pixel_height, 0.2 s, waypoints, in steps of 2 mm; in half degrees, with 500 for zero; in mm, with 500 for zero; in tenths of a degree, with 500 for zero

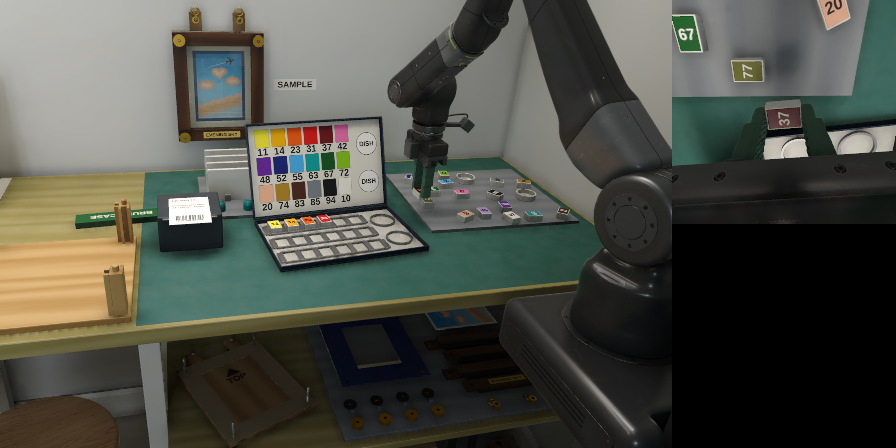R 215 513 1223, 1 100 0, 31 0 -95, 33. Base. Camera 1382, 2 45 89, 100 -5 0

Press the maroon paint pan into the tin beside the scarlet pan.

R392191434500498501468 B500500500
